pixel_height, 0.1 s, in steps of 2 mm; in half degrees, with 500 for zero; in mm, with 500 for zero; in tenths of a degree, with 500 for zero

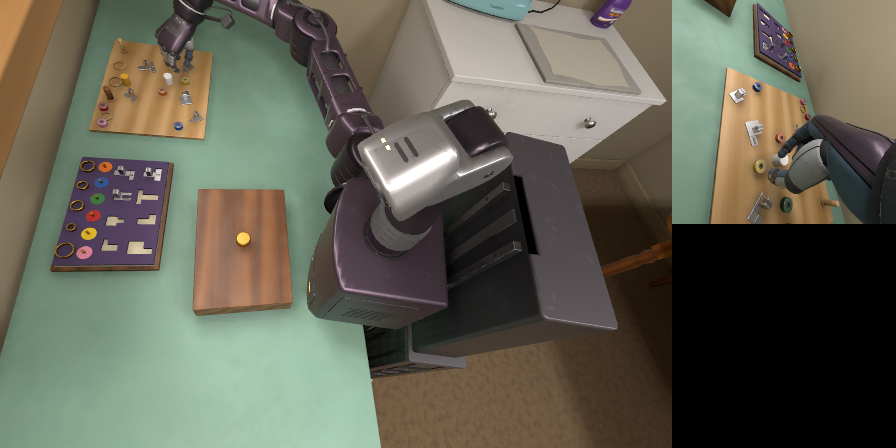R -235 628 709, -6 98 16, -59 10 -80, 9, tips 13 24 104, 13 55 106, 6 37 62, -8 34 55, -18 33 50. Base. Camera 1490, 20 87 45, 97 -23 0

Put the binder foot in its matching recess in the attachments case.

R182058423504507501499t500500500i500499500m500500500r500500500l500500500 B500500500
